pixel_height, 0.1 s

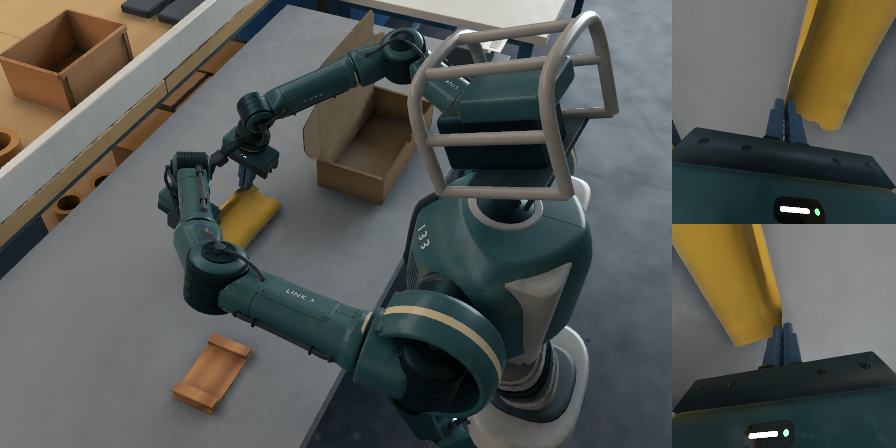R -200 991 1085, -20 97 12, -84 -24 50, 2. L -298 987 920, -20 97 13, 83 24 -49, 4. Base. Camera 1046, -1 72 70, 100 1 0

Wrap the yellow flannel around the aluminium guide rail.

R244182052501500502520 L186237056501500501517 B500500500
